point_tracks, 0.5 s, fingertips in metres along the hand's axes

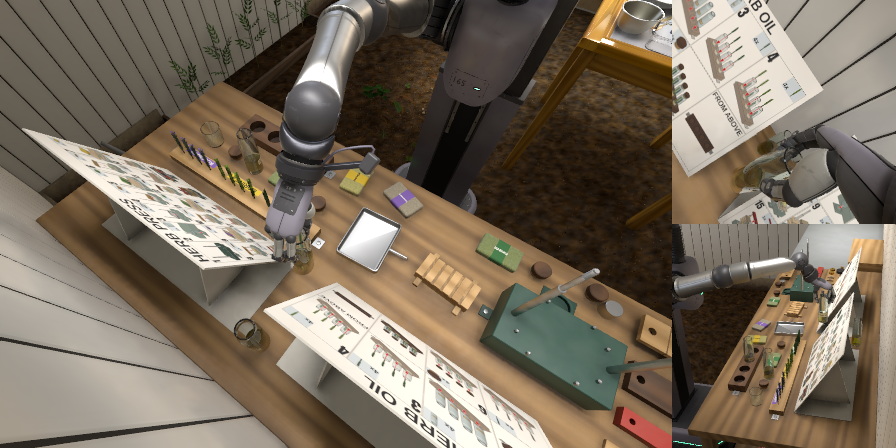R -59 29 509, 0 49 87, -42 79 -45, 32, tips 13 17 104, 20 62 105, 5 62 105, -9 35 48. Base. Camera 652, 0 -49 -87
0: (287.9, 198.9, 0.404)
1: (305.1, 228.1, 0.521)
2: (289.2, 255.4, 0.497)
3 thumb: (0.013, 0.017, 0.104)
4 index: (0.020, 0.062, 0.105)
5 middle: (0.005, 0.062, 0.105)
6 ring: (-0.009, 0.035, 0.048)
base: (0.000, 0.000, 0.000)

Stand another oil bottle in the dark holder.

0: (293.7, 120.0, 0.448)
1: (305.5, 165.6, 0.562)
2: (297.1, 182.4, 0.544)
3 thumb: (0.015, 0.045, 0.095)
4 index: (0.019, 0.048, 0.102)
5 middle: (0.005, 0.047, 0.100)
6 ring: (-0.009, 0.036, 0.047)
